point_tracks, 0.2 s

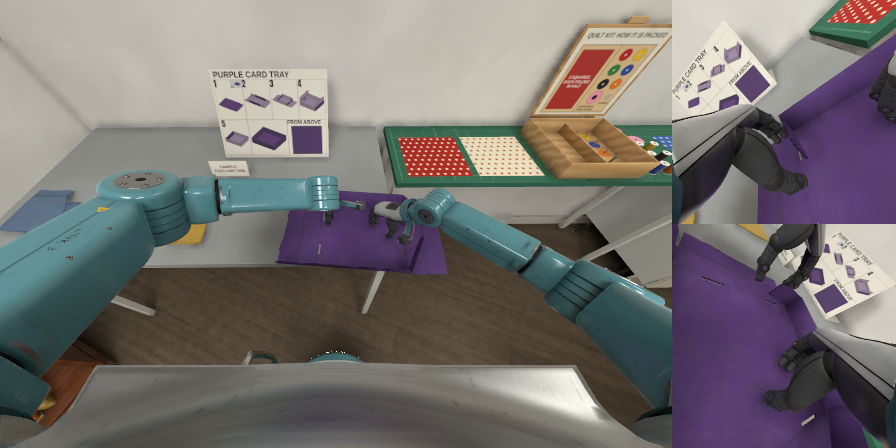R 141 16 700, 0 57 82, -63 -64 44, 43, tips 15 18 124, 21 76 126, 4 76 125. L -29 -38 678, 0 57 82, 15 82 -56, 62, tips 15 -8 124, 21 -85 125, 4 -86 125. Base. Head 0 55. Camera 601, 0 -57 -82
0: (387.7, 203.4, 0.602)
1: (387.6, 234.7, 0.687)
2: (373.0, 221.7, 0.714)
3: (0.015, 0.018, 0.124)
4: (0.021, 0.076, 0.126)
5: (0.004, 0.076, 0.125)
10: (324.1, 182.2, 0.579)
11: (327.3, 221.6, 0.655)
12: (323.9, 200.2, 0.701)
13: (0.015, -0.008, 0.124)
14: (0.021, -0.085, 0.125)
15: (0.004, -0.086, 0.125)
base: (0.000, 0.000, 0.000)
head: (0.000, 0.961)

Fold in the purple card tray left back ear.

0: (387.6, 205.4, 0.607)
1: (387.3, 235.9, 0.692)
2: (373.7, 223.8, 0.719)
3: (0.016, 0.022, 0.125)
5: (0.005, 0.076, 0.125)
10: (329.6, 181.9, 0.582)
11: (332.5, 221.2, 0.658)
12: (328.1, 199.9, 0.704)
14: (0.021, -0.085, 0.126)
15: (0.004, -0.085, 0.125)
